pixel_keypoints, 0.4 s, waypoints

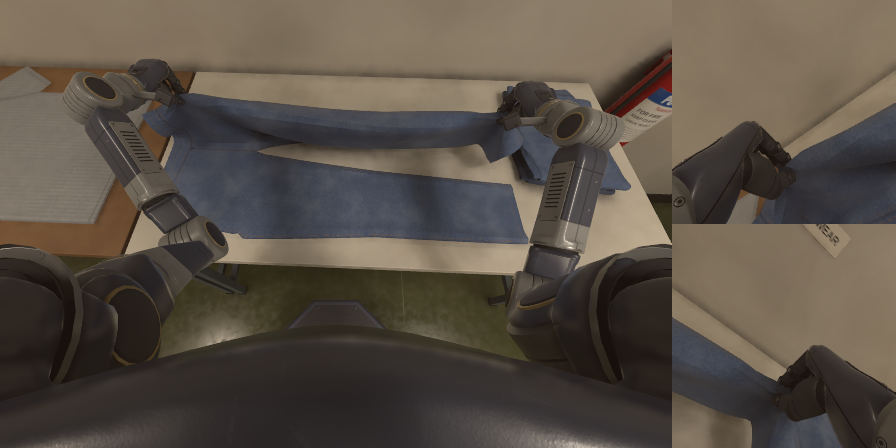R 413 -272 630, 2 -1 100, 4 -100 -2, 0, tips 16 34 125, 21 49 125, 4 47 126, -13 47 122, -28 49 109. L -395 -328 643, 3 -1 100, -5 100 1, 1, tips 15 -32 124, 21 -48 125, 5 -48 126, -12 -47 122, -28 -49 109. Base. Head 0 66. Camera 1459, 0 -40 -91

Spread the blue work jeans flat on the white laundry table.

R702306497664346498664334497t504539480i497479489m501489493r500501500l500500500 L305268493343313494343305494t505461481i496521489m500512493r500499500l500500500 B500500500
